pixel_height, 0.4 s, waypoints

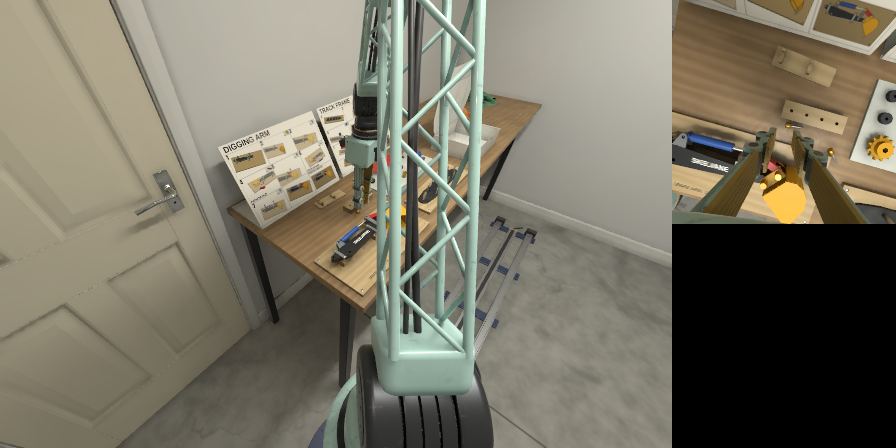R 91 584 777, 0 100 -2, 54 1 84, 32. Base. Head -49 42. Camera 659, 0 67 74, 100 0 0

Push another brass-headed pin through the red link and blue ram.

R361199067503509500499 B500500500
